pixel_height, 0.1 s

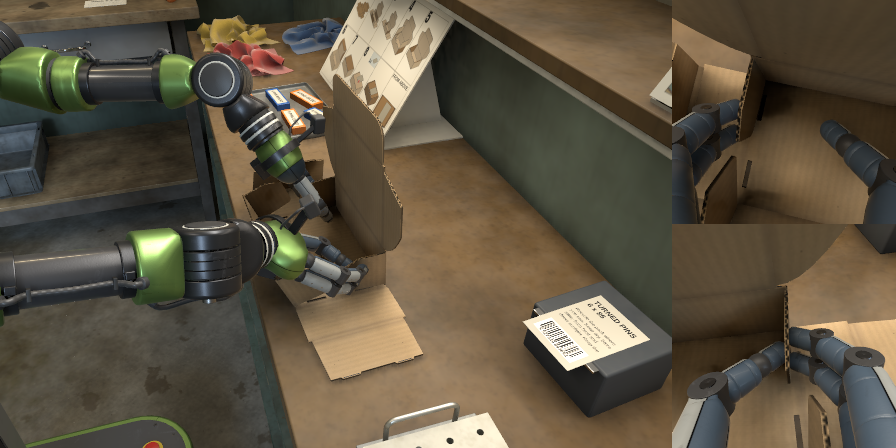R 19 515 586, 81 54 23, 29 -2 -96, 0, tips 0 -4 143, 12 10 146, -12 9 147. L -36 508 747, 41 87 27, 45 6 -89, 63, tips 0 39 145, 12 -40 147, -12 -42 147. Base. Camera 554, 0 60 80, 100 0 0

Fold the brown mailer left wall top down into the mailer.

R349273030500499502501t500525484i500475488m500477487 L318203050477503490497t500501500i500502500m500506500 B500500500
